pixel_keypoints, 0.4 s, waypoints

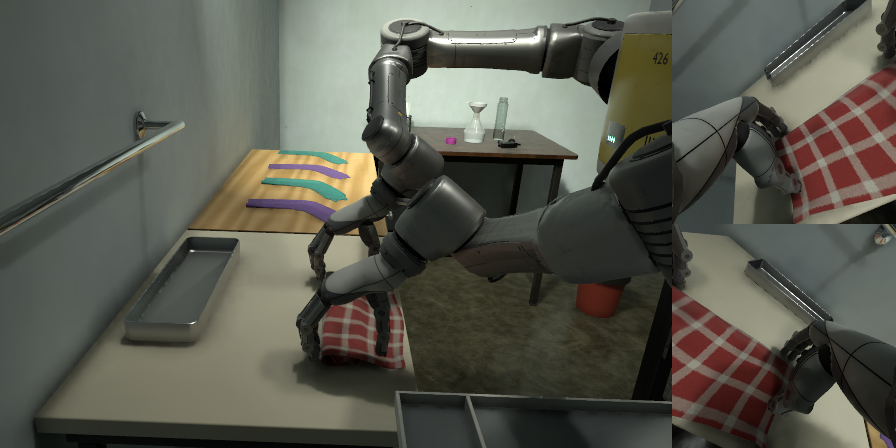R 18 87 938, -5 93 36, -100 -5 -1, 71, tips 12 9 134, 25 96 136, 6 95 135, -11 95 131. L 15 167 729, -5 94 35, 100 5 1, 77, tips 11 -2 135, 25 -96 136, 7 -95 135, -12 -96 132. Base. Camera 438, 3 -94 -35

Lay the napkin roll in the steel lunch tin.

R513486505535580504483576504t500498500i500498500m500500500r500500500 L514571505542687505477683505t500499499i500501500m500500500r500500500
